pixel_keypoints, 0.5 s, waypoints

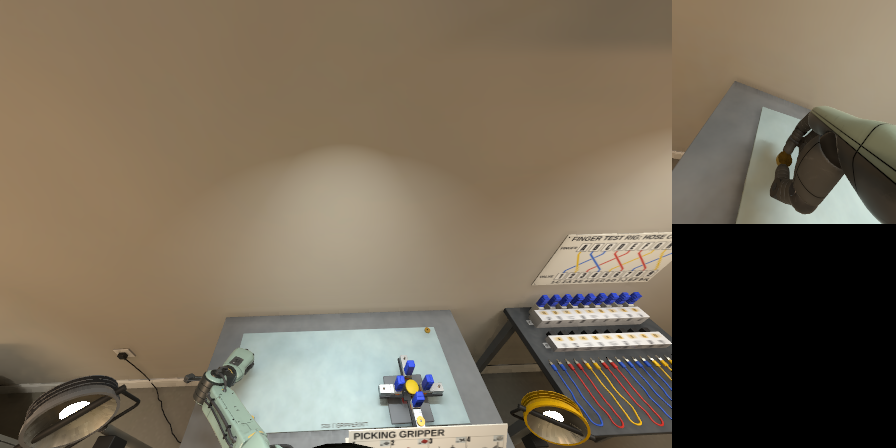R -370 563 928, -13 77 62, 28 -58 77, 8, tips 22 36 129, 24 73 130, 8 52 78, -13 50 70. Base. Camera 1071, 0 -80 -60

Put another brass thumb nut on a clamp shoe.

R416691438418713452421708441t500505498i501494498m500501498r500501498 B500500500
